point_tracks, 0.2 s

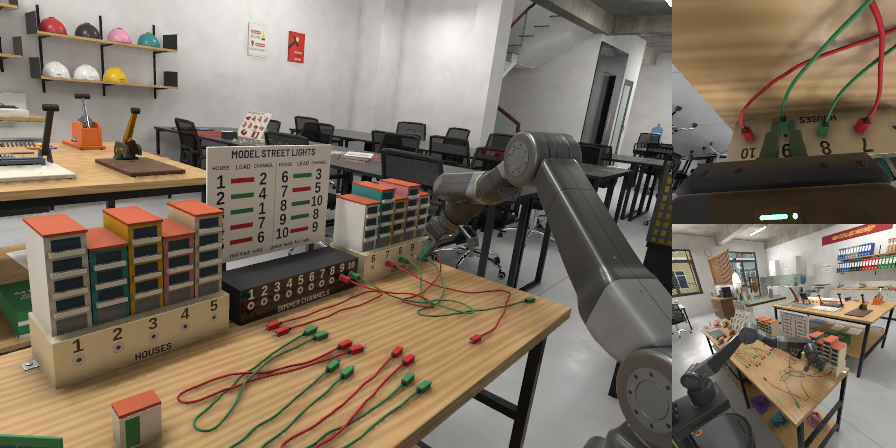R 252 89 1332, -44 70 56, -69 14 -71, 12. Base. Camera 466, 8 -96 -26
0: (446.2, 224.6, 1.265)
1: (425.4, 252.8, 1.344)
2: (419.3, 254.8, 1.321)
base: (0.000, 0.000, 0.000)

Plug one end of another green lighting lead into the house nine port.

0: (443.0, 223.8, 1.272)
1: (421.4, 252.3, 1.346)
2: (417.5, 253.6, 1.332)
